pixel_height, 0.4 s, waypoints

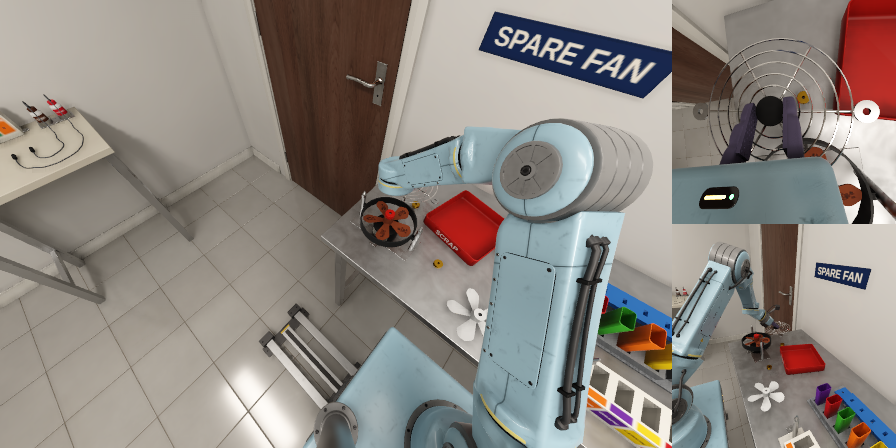R 238 528 515, 50 66 56, 74 0 -67, 30. Camera 661, 0 83 56, 100 0 0

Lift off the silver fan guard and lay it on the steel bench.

R421174067501516500471
